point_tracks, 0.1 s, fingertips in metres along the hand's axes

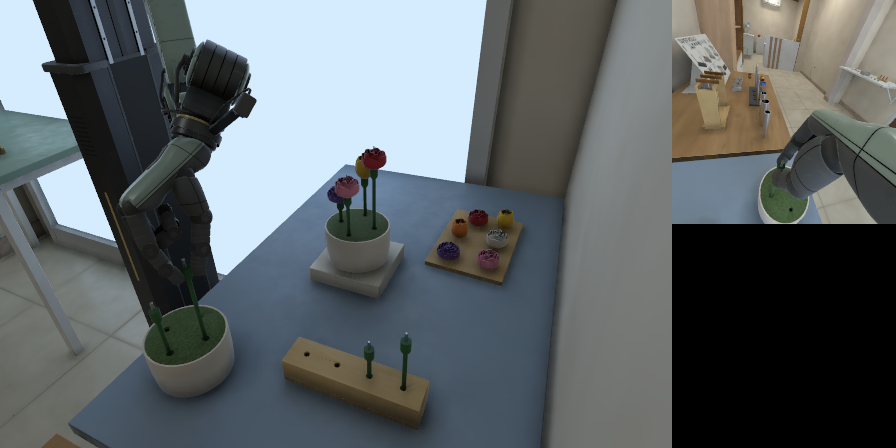R -195 56 550, 25 95 19, -83 31 -46, 1, tips 20 41 148, 22 68 150, 8 55 76, -13 52 67. Camera 525, -5 -84 -53
0: (151.7, 175.8, 0.527)
1: (190.9, 264.1, 0.555)
2: (174.2, 270.1, 0.545)
3 thumb: (0.020, 0.041, 0.148)
4 index: (0.022, 0.068, 0.150)
5 middle: (0.008, 0.055, 0.076)
6 ring: (-0.013, 0.052, 0.067)

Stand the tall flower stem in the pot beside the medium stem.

0: (153.3, 181.0, 0.530)
1: (191.6, 268.7, 0.558)
2: (176.1, 274.3, 0.549)
3 thumb: (0.022, 0.053, 0.145)
4 index: (0.024, 0.056, 0.146)
5 middle: (0.008, 0.054, 0.076)
